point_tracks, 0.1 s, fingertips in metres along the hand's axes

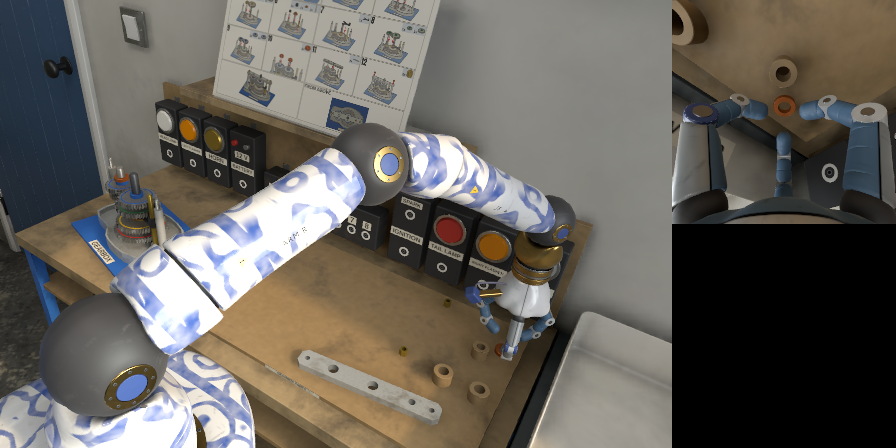R 298 204 906, -6 83 55, 34 -50 80, 39, tips 0 -28 132, 24 14 132, -24 14 132. Base. Camera 685, 7 -83 -55
0: (524.0, 287.3, 0.840)
1: (504.6, 351.8, 0.883)
2: (507.1, 328.9, 0.930)
3 thumb: (0.000, -0.028, 0.132)
4 index: (0.024, 0.014, 0.132)
5 middle: (-0.024, 0.014, 0.132)
base: (0.000, 0.000, 0.000)

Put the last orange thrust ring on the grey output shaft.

0: (521.6, 294.4, 0.849)
1: (502.5, 357.9, 0.891)
2: (505.1, 334.9, 0.938)
4 index: (0.023, 0.014, 0.132)
5 middle: (-0.023, 0.014, 0.133)
